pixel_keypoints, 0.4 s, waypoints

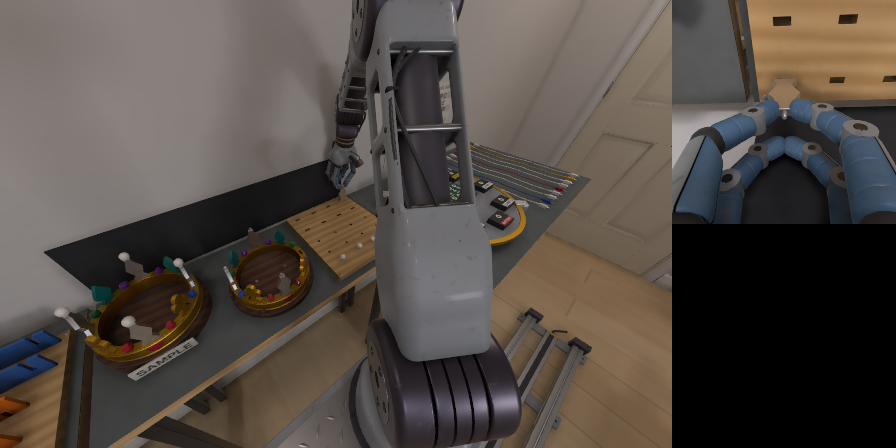R 13 -153 816, -9 67 74, -79 40 -46, 6, tips 18 -10 147, 18 12 147, -18 5 145, -18 -5 146. Camera 487, 0 -76 -65

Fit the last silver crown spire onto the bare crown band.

R506385486504429485501431491t500514493i500479490m500483491r500517491
